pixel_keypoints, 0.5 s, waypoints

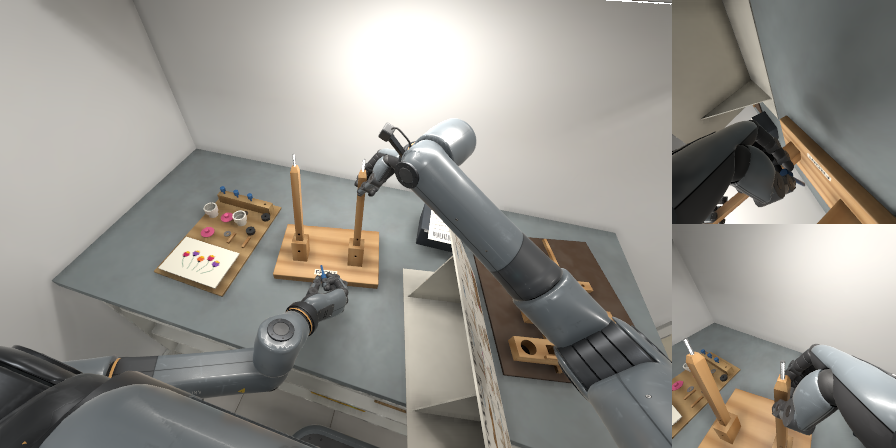R 59 -83 639, -59 59 56, 11 -62 77, 11, tips 16 33 122, 25 61 125, 6 61 125, -13 54 121. L -28 134 670, -15 -46 87, -97 -11 -23, 5, tips 17 -36 123, 24 -57 125, 6 -58 124, -13 -42 57. Base. Head 17 49. Camera 685, 0 -66 -75

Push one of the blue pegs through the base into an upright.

R563387506525450512525442499t506541477i498472487m500483492r500501500 L507649539509582520515586517t503476490i499512495m500512494r500501501 B500500500 E500500
